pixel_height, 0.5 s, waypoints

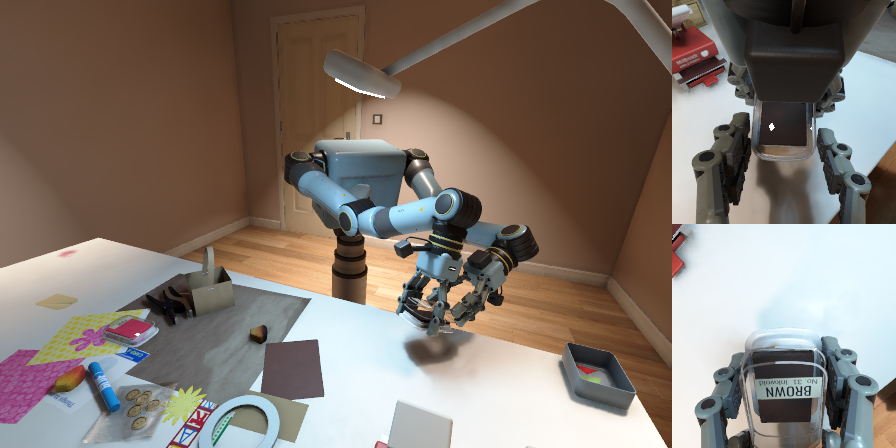R 166 371 492, -28 93 -24, -43 10 90, 63. L 223 359 520, -79 45 -42, -42 10 90, 59. Camera 448, 0 33 94, 100 -1 0

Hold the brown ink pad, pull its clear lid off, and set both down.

R415320079500500500491 L460310072500500499492
